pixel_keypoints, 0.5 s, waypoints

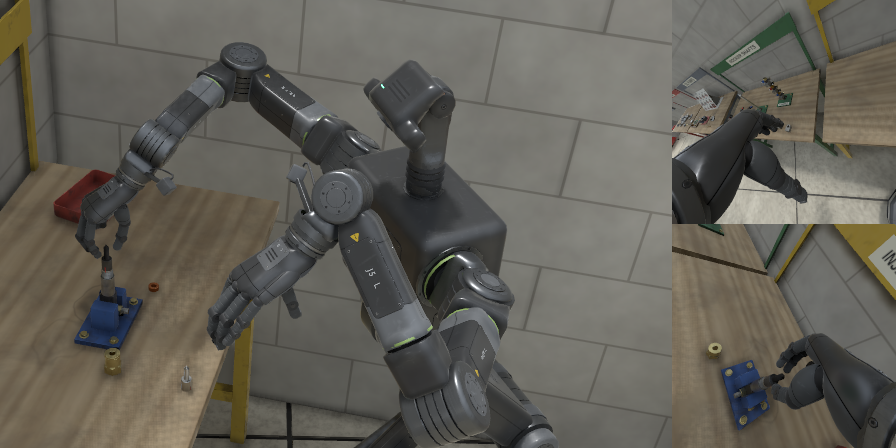R -433 43 1919, -10 81 58, -86 23 -46, 25, tips 15 26 124, 24 67 125, 7 66 126, -10 40 66, -21 39 59. L -110 132 1390, -9 81 58, 90 -19 40, 96, tips 15 12 123, 21 -106 124, 4 -106 125, -13 -107 122, -28 -104 102. Base. Camera 1381, 10 -81 -58

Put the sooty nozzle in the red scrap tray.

R270475510280549507264555511t500505500i500490500m500494499r500501499l499500500 L424539500 B500500500
